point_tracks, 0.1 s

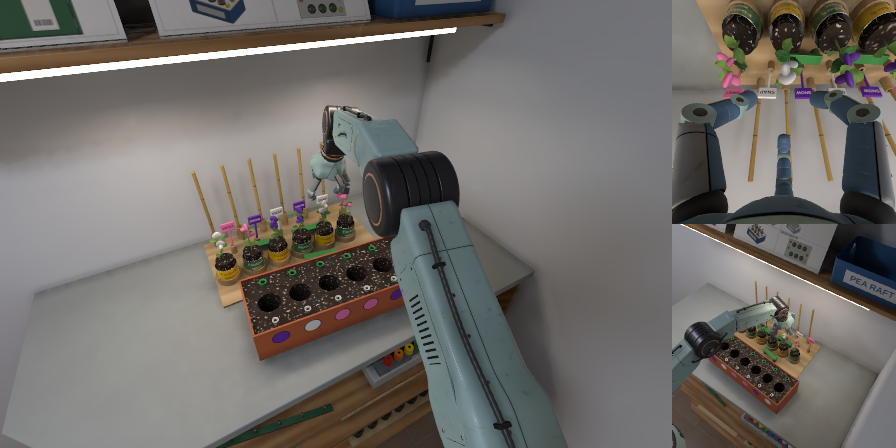R -40 -106 925, -21 45 87, -97 -17 -14, 67, tips 0 -42 146, 36 21 147, -36 21 147. Base. Camera 1574, 0 -77 -63
0: (328.9, 159.9, 0.821)
1: (335.8, 188.8, 0.931)
2: (305.9, 183.1, 0.919)
3: (0.000, -0.042, 0.146)
4: (0.036, 0.021, 0.147)
5: (-0.036, 0.021, 0.147)
base: (0.000, 0.000, 0.000)

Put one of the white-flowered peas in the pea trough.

0: (328.2, 166.9, 0.831)
1: (335.2, 194.7, 0.942)
2: (305.5, 189.1, 0.929)
